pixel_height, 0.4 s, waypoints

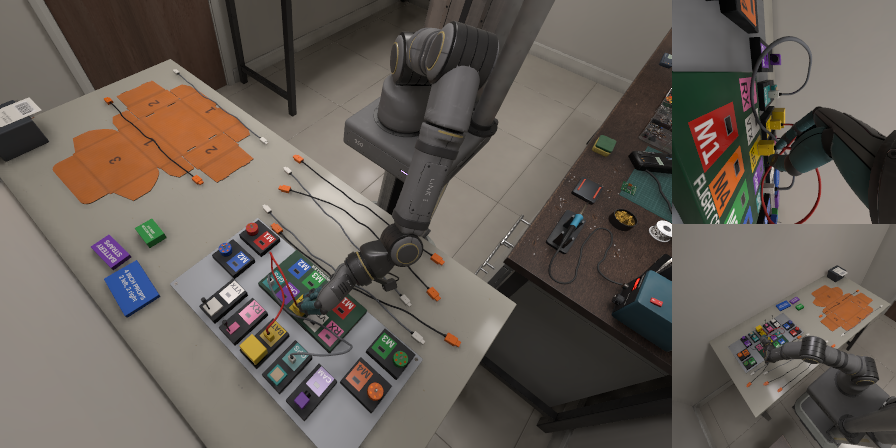R -28 643 268, -69 70 17, -47 -25 -85, 4, tips 12 26 104, 13 49 104, 5 37 63. Base. Camera 696, 4 82 58, 100 -5 0

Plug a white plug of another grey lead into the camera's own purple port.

R329290101497496495503t500500500i499505501m500500500 B500500500
